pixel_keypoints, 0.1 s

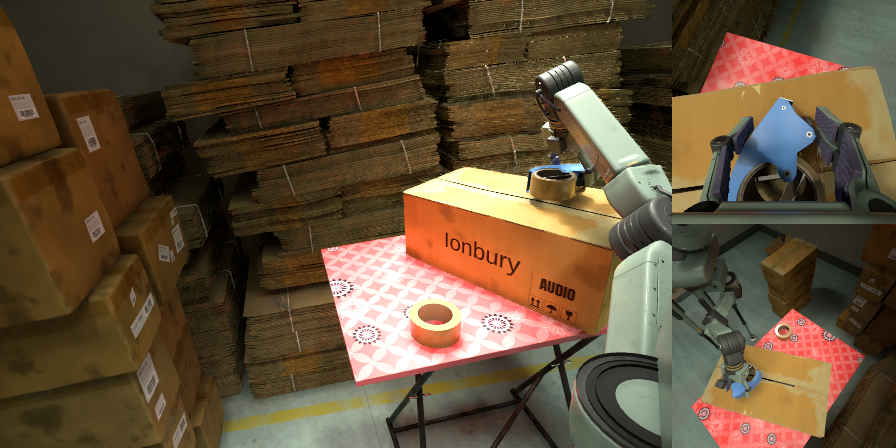R 579 -126 902, 49 66 57, 47 35 -81, 76. Camera 586, -11 -91 -40

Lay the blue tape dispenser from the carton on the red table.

R723347479707399485743414500
